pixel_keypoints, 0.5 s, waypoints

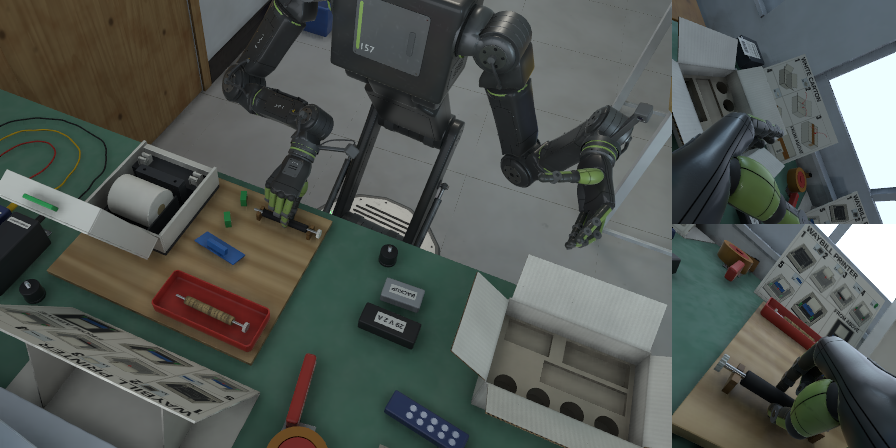R -108 -9 1221, -19 83 53, -36 44 -82, 5, tips 15 31 124, 16 59 125, 7 44 72, -10 41 63, -21 39 57. L 379 -27 923, -89 33 -32, -41 -89 22, 96, tips 15 12 123, 21 -106 124, 4 -106 125, -13 -107 122, -28 -104 102. Base. Camera 1004, 5 -61 -79

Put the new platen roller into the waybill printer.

R459392458452464458448469462t501516495i502486495m500500494r500500495l500500496 L775442500 B500500500
